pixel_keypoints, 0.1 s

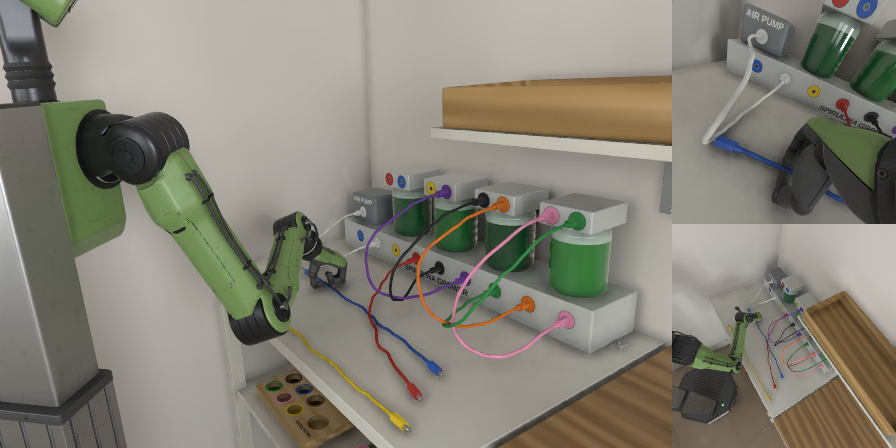R -22 160 1286, -4 89 45, 88 -19 44, 4, tips 17 32 106, 18 59 108, 6 43 74, -10 40 66. Base. Camera 508, -6 -96 -28

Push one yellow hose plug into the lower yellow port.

R492531500488594501494591499t500504500i500495500m499500500r500500500 B500500500
